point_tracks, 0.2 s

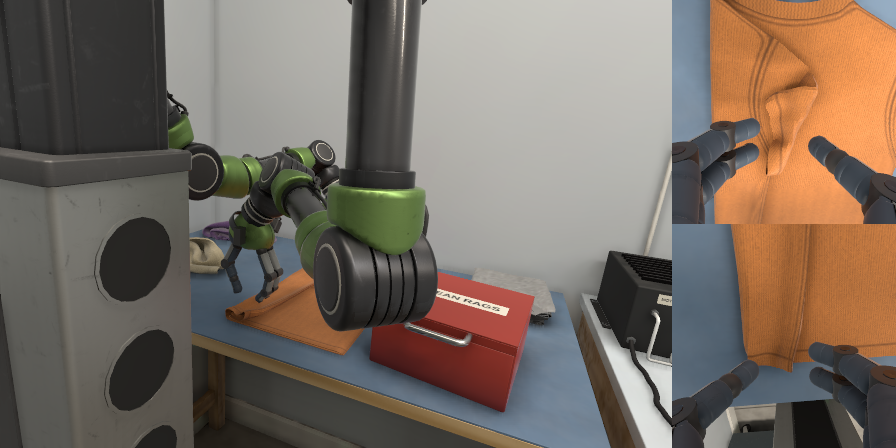R -166 126 788, -7 96 25, 91 17 -37, 41, tips 0 -30 145, 12 29 147, -12 28 147. L -1 70 1024, -7 96 25, 91 17 -37, 40, tips 0 29 145, 12 -28 146, -12 -28 146. Base. Camera 397, 7 -97 -25
0: (250.6, 228.5, 0.757)
1: (236.4, 284.5, 0.799)
2: (262.7, 291.6, 0.776)
3: (0.000, -0.030, 0.145)
4: (0.012, 0.029, 0.147)
5: (-0.012, 0.028, 0.147)
10: (338.2, 204.4, 0.994)
11: (345.5, 253.2, 1.013)
12: (323.8, 248.6, 1.035)
13: (0.000, 0.029, 0.145)
14: (0.012, -0.028, 0.146)
15: (-0.012, -0.028, 0.146)
base: (0.000, 0.000, 0.000)

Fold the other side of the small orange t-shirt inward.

0: (259.8, 214.8, 0.750)
1: (245.0, 272.1, 0.792)
2: (271.9, 278.8, 0.769)
5: (-0.012, 0.029, 0.146)
10: (338.7, 192.5, 0.977)
11: (346.1, 242.4, 0.996)
12: (324.0, 237.9, 1.018)
